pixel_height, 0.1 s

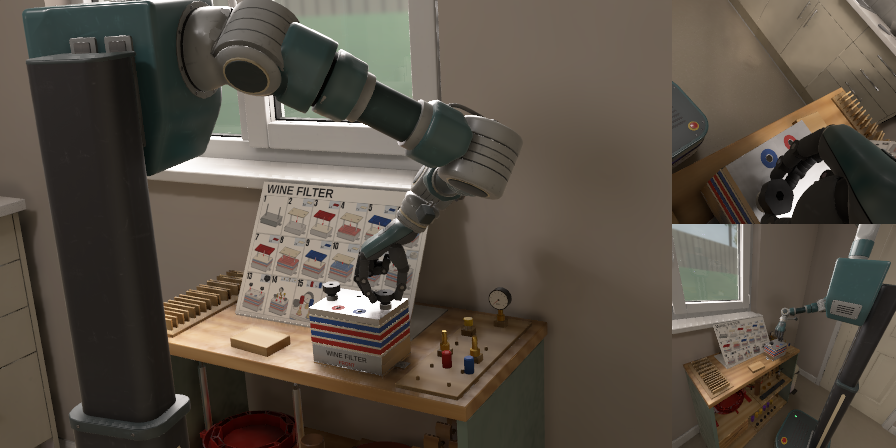R 46 563 1492, 0 100 -1, -99 0 12, 28, tips 15 22 125, 24 65 126, 6 65 125, -10 40 66, -21 39 60. Base. Camera 701, -2 27 96, 100 7 0

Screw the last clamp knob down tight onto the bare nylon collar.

R382293138500505500483t501520494i499490497m500492497r500500498l500500498 B500500500
